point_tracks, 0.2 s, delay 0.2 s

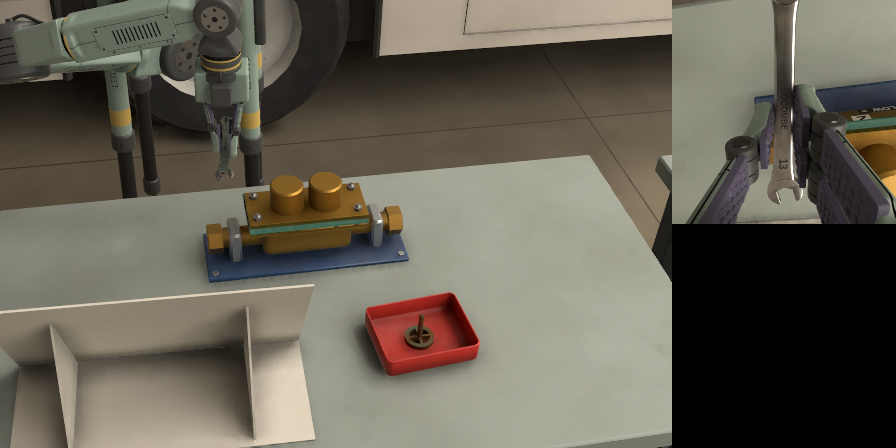R -185 -137 1635, -3 76 64, 100 -1 7, 13. Base. Camera 1130, 3 -76 -65
0: (221.0, 79.0, 1.558)
1: (213.9, 140.9, 1.634)
2: (233.8, 140.8, 1.637)
base: (0.000, 0.000, 0.000)

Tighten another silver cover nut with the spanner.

0: (221.3, 94.5, 1.593)
1: (219.1, 155.8, 1.666)
2: (229.9, 152.7, 1.674)
